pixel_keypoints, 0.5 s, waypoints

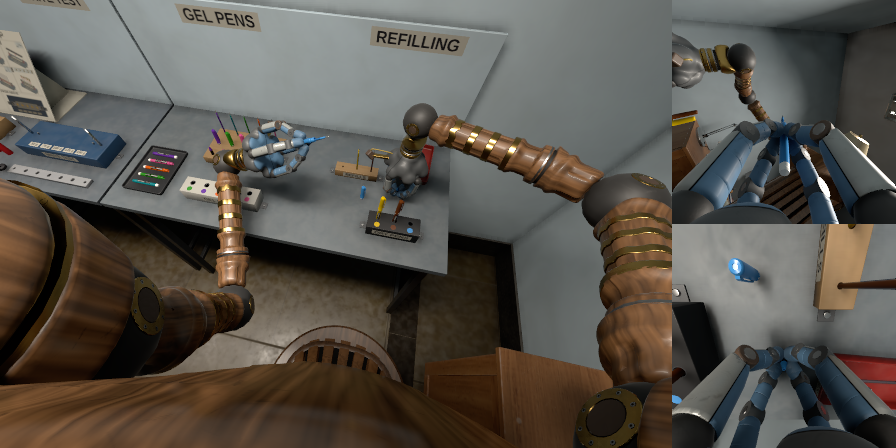R 207 -114 911, 0 49 87, 84 -47 26, 6, tips 0 -13 179, 13 0 180, 0 13 180, -13 0 180. L -85 -196 656, 84 -6 -54, -21 -95 -22, 6, tips 0 13 179, 13 1 179, 0 -13 179, -13 0 179. Camera 771, 0 -48 -88

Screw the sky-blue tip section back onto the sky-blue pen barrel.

R572396435559437444562433443t500507497i492500495m500490494r508500495 L429393500463372502465384499t500493496i488499494m501512493r513500493
